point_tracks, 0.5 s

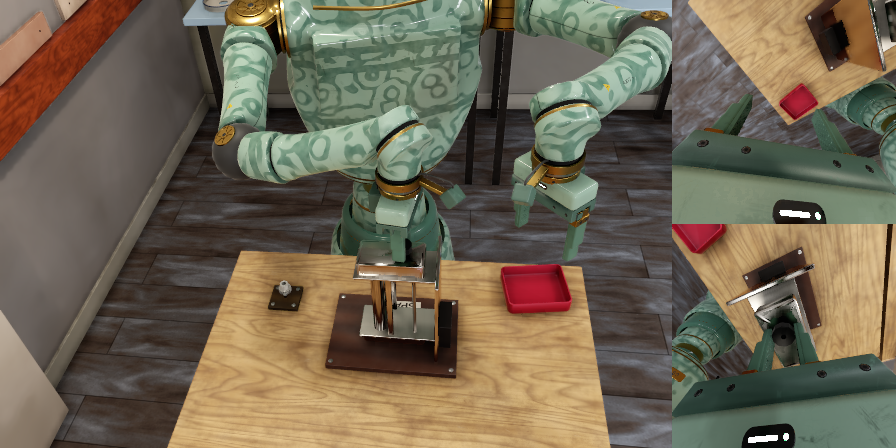R 104 35 1028, 9 74 67, -30 66 -68, 28. L 312 15 963, 10 74 67, -55 -52 66, 84. Camera 955, -10 -74 -67
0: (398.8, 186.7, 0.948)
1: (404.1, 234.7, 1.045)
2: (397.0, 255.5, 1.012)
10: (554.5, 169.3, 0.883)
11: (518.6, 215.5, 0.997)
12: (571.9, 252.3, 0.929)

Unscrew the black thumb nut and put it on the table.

0: (397.5, 185.4, 0.946)
1: (405.5, 231.2, 1.047)
2: (395.0, 256.3, 1.008)
10: (554.3, 169.1, 0.884)
11: (518.4, 215.4, 0.997)
12: (571.6, 252.2, 0.929)
